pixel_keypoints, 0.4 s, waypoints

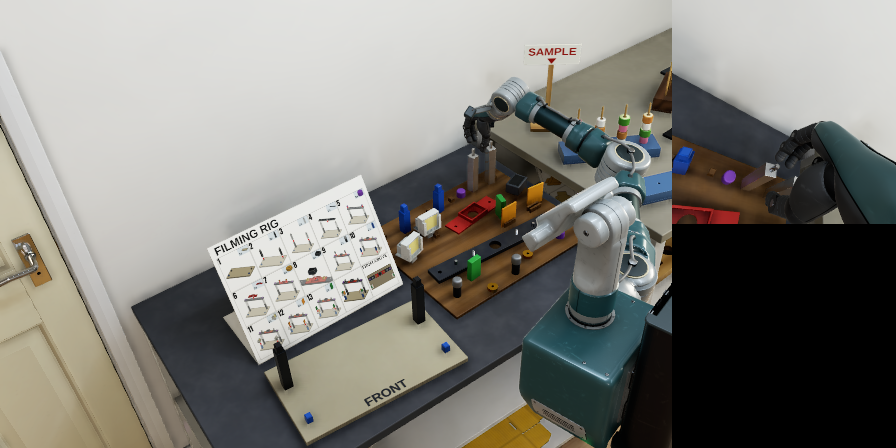R 380 -219 1967, 7 75 66, -40 -58 71, 36, tips 15 22 124, 24 72 125, 6 73 125, -10 40 66, -21 39 59. Base. Camera 2085, -11 -76 -64

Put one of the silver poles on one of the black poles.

R656307529658369530649357527t500500500i500499500m500500500r500500500l500501500
